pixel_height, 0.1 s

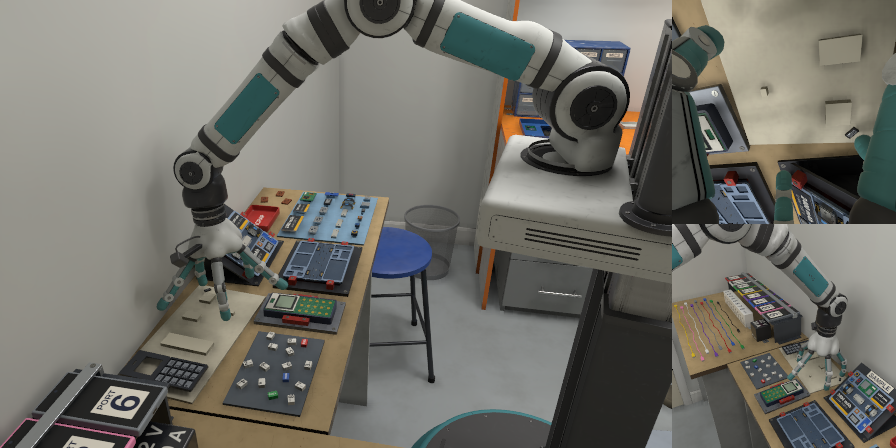R -214 595 834, 10 99 -9, -18 11 98, 144, tips 0 -81 147, 113 -37 129, 47 65 146, -47 64 147, -109 -35 133. Base. Camera 637, 0 47 88, 100 0 0

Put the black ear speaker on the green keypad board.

R225290042500503500501t500500500i500500500m500501500r500500500l496499496 B500500500
